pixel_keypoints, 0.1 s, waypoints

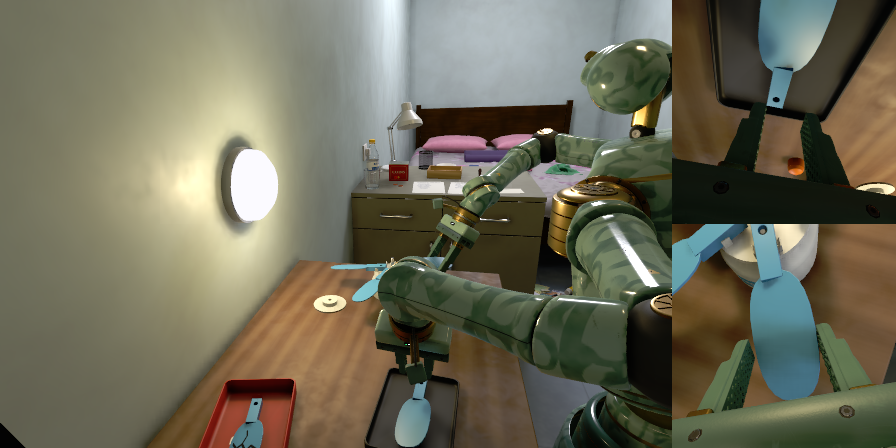R 265 100 1068, -50 86 14, -26 -30 92, 55. L 135 244 694, 16 75 64, -94 -9 33, 32. Base. Camera 1317, -5 -94 -34

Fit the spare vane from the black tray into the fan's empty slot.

R624497500607564500593548500 L579651503568707502598717502 B500500500
